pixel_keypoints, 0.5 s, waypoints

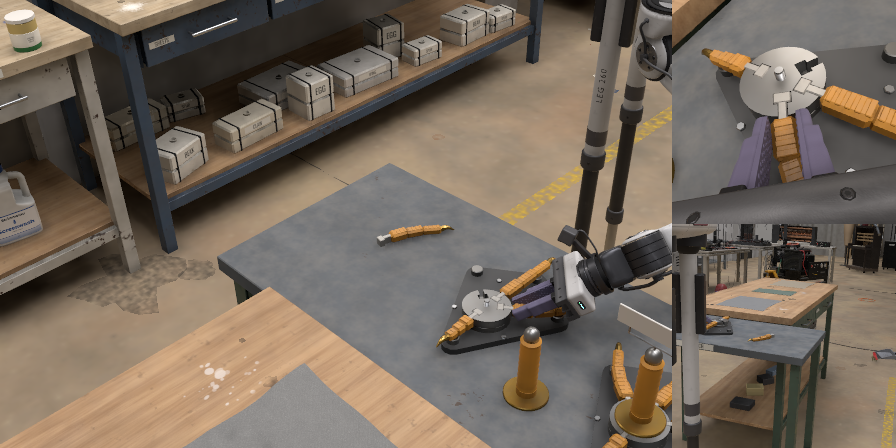R 314 140 1449, -79 41 45, 15 -58 80, 22. Base. Camera 1875, -6 -81 -58

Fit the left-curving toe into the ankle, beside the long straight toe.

R747584502683642496682606507 B500500500
